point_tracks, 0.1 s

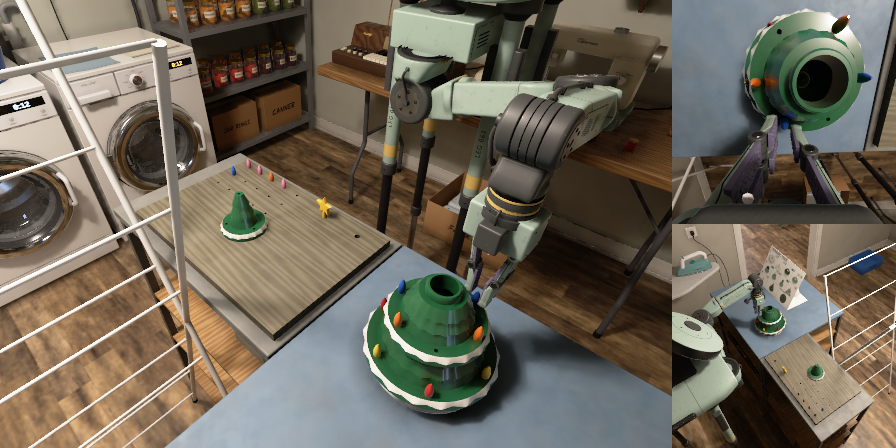R 215 90 583, -1 77 64, -71 -46 54, 17. Base. Camera 591, 1 -77 -63
0: (504.0, 221.2, 0.507)
1: (492.6, 291.1, 0.574)
2: (470.0, 277.6, 0.593)
base: (0.000, 0.000, 0.000)

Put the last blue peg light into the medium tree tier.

0: (490.9, 193.5, 0.503)
1: (481.0, 267.4, 0.569)
2: (458.8, 254.5, 0.589)
